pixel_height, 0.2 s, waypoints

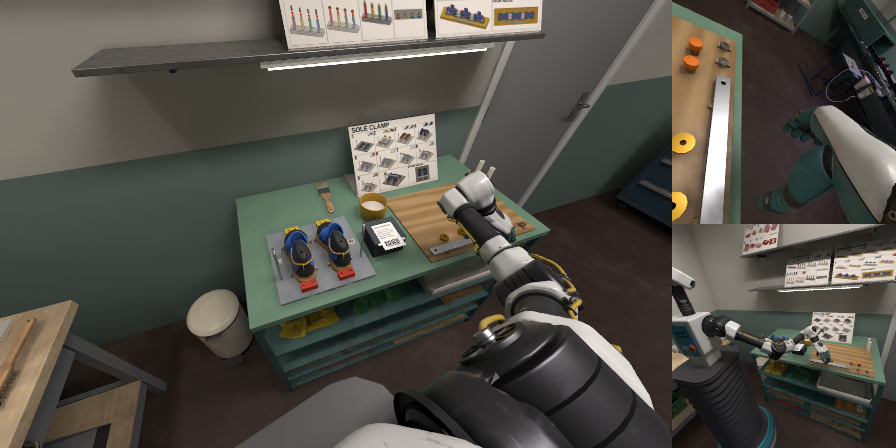R 472 592 526, 0 100 0, 98 0 -17, 87, tips 16 -4 124, 22 98 126, 4 98 125, -12 98 121, -28 97 106. Base. Head -30 45. Camera 710, 0 71 71, 100 0 0

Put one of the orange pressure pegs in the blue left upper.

R484237117499500500501t500500500i500500500r500500500l499501499 B486478514 E501500
